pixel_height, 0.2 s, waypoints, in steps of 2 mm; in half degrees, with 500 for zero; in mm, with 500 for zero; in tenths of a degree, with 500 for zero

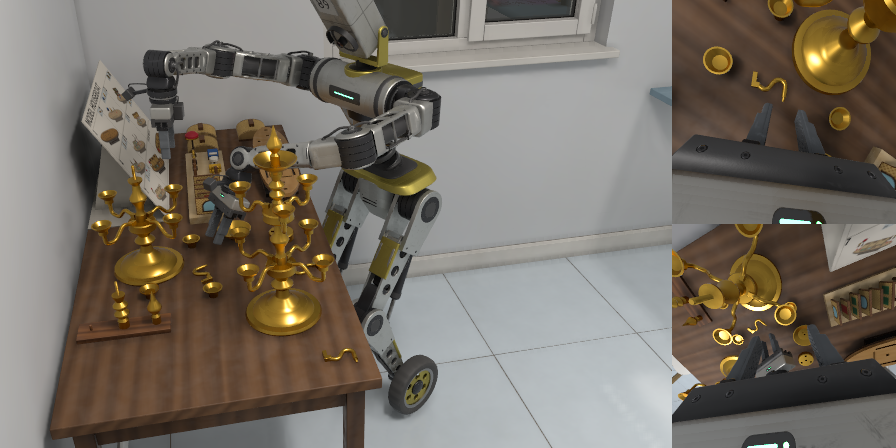R -416 677 1568, -2 100 -3, -7 3 100, 64. L -310 879 1487, -41 88 -25, -57 -3 82, 33. Base. Camera 1743, 0 50 87, 100 1 0

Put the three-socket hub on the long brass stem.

R167147533 L211244419496495500500 B500500500
